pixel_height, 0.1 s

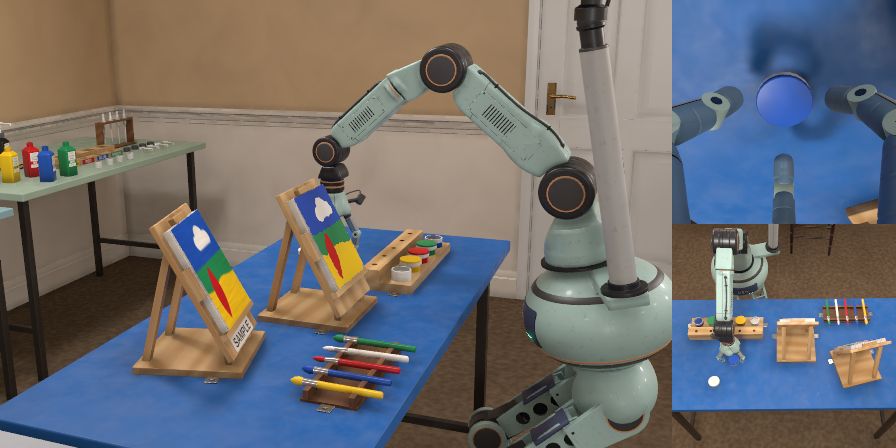R -13 561 1907, 1 100 0, 14 0 -99, 68, tips 0 -42 147, 37 21 147, -37 21 146. Base. Camera 608, 0 25 97, 100 1 0

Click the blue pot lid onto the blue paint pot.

R333256027500500500499t500499500i501500500m499500500 B500500500
